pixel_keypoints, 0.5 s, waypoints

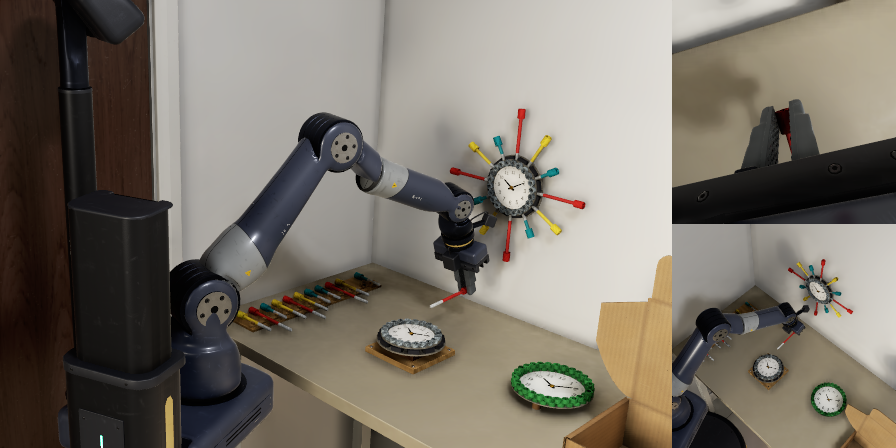R 287 138 1918, 21 81 54, 72 25 -65, 13. Camera 1607, 4 -95 -31

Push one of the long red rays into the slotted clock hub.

R627553493631615492640620493
